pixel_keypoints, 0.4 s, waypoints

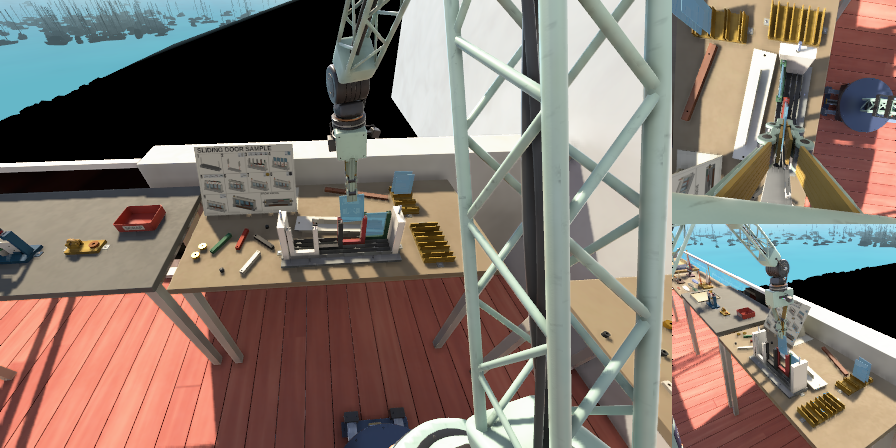R 52 -98 851, 7 71 70, 7 69 -72, 3. Base. Camera 783, 0 -72 -69

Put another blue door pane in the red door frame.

R517436563516477552516481561 B500500500
